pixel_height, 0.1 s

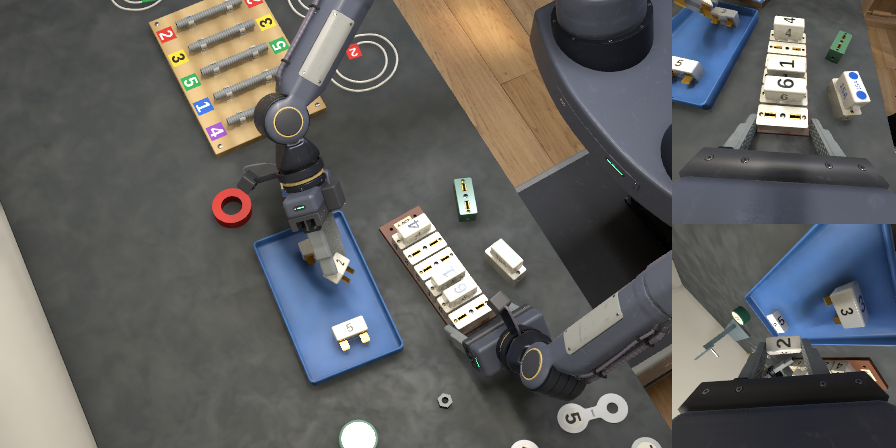R -54 1486 706, 30 69 -65, 19 63 75, 49. L 156 1557 636, -37 70 62, 86 0 52, 75. Camera 1575, -3 89 46, 100 3 0

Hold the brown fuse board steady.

R350249097488466529490 L475318019500500500490
